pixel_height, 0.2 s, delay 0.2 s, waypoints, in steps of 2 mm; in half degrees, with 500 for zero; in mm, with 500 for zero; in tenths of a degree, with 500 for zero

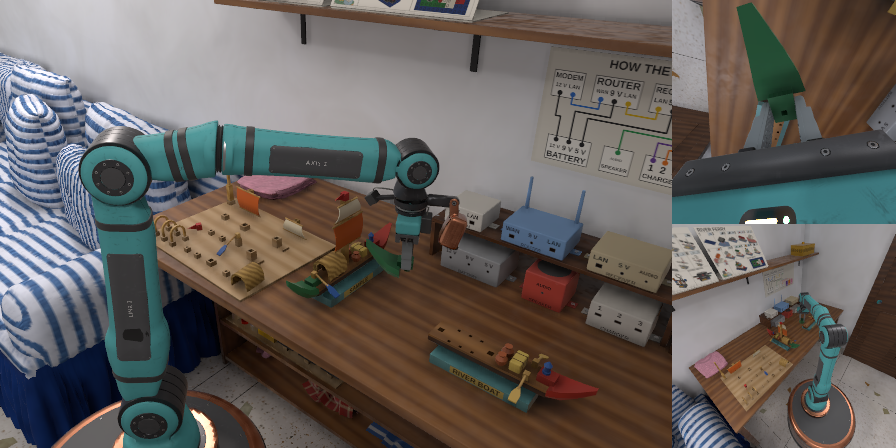R 149 629 985, 0 100 1, 21 -1 98, 28. Base. Camera 1609, 0 48 88, 100 1 0

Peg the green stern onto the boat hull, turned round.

R439296459500551500472 B500500500
